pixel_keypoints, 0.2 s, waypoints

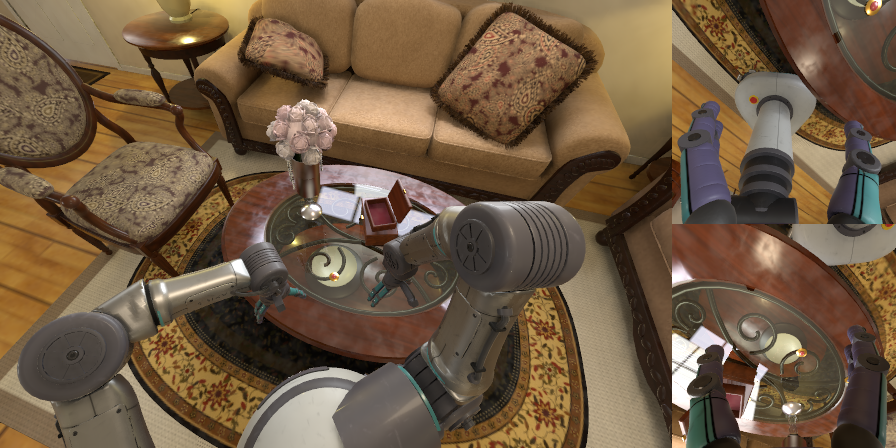R 122 151 621, 0 59 81, -89 37 -27, 83, tips 0 -50 96, 8 49 97, -8 49 97. L -114 170 574, 0 59 81, 89 -37 27, 83, tips 0 50 96, 8 -49 97, -8 -49 97. Camera 864, 0 -59 -81

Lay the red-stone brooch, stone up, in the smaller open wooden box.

R562565513 L435588514
